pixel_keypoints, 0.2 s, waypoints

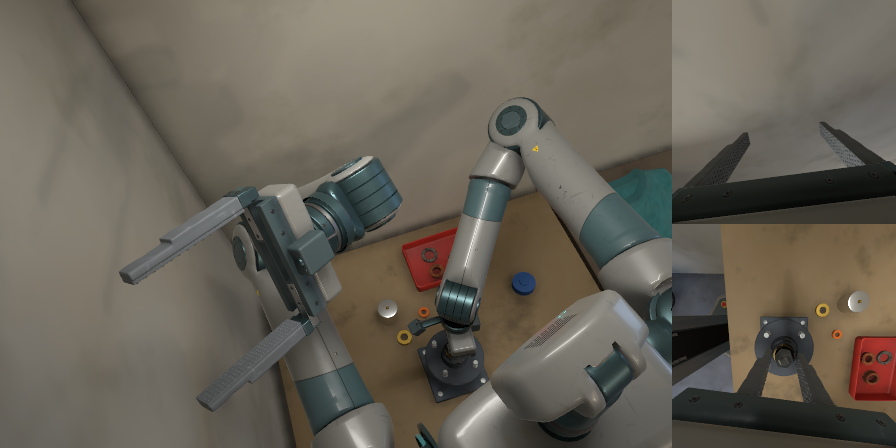R 267 276 1234, 16 52 84, -12 -83 54, 44. L -138 99 482, -66 51 -55, 37 86 35, 128. Camera 1379, -16 -52 -84

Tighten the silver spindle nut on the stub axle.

R618653500626698500607666499 L439555500
